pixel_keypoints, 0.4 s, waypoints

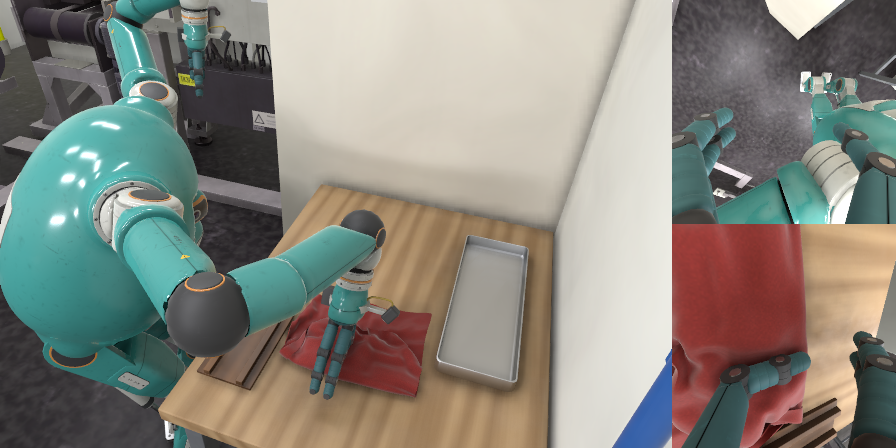R 4 237 842, -16 96 25, -32 19 -93, 47, tips 0 16 127, 12 80 145, -12 79 144. L -349 -359 1271, -10 81 57, 25 58 -78, 106, tips 0 62 145, 12 -61 146, -12 -61 146. Base. Camera 1583, 1 -80 -60

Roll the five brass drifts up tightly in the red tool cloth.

R507627478502712482489742475t500499502i500500500m500500500 L360215500363303498362274502t500501500i500501500m500500500 B500500500
